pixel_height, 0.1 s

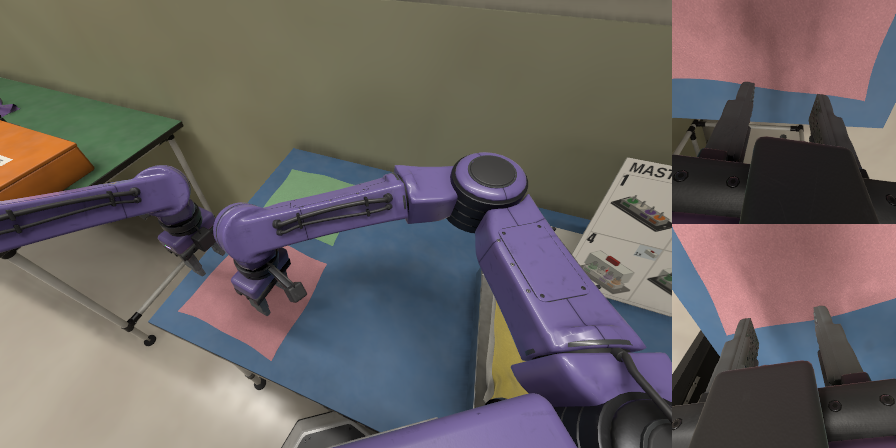R -128 516 243, 0 100 0, 48 0 87, 50. L -284 520 332, 0 100 0, -48 0 -88, 50. Base. Head -12 50. Camera 602, 0 77 64, 100 0 0

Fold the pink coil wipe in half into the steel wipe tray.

R284292059500495500500 L220261053500496500500 B500500500
